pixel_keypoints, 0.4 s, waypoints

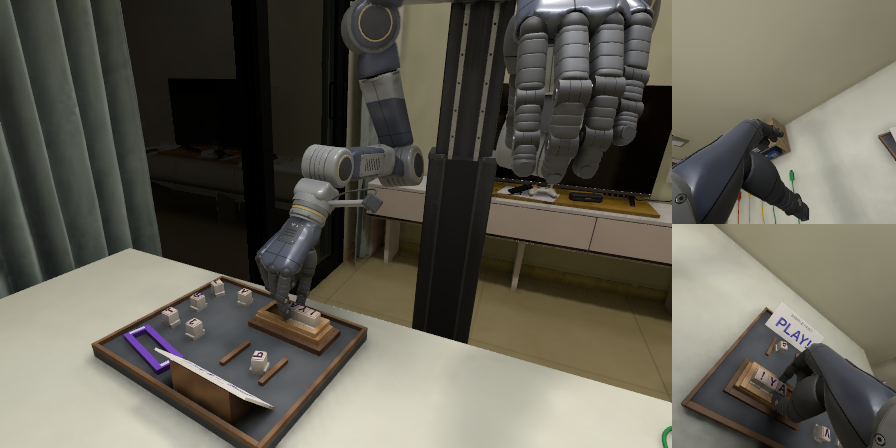R -68 132 607, -3 94 34, -54 27 -80, 9, tips 15 29 124, 15 62 126, 7 45 62, -11 43 56, -22 42 51. L 145 -60 294, -2 94 35, 31 -32 89, 96, tips 15 12 123, 21 -106 124, 4 -106 125, -13 -107 122, -28 -104 102. Base. Camera 395, 2 -94 -34

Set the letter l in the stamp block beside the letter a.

R450498498458595508443613488t500492500i500511500m499499509r500497508l501498506 L719124500677368500697400500 B500500500
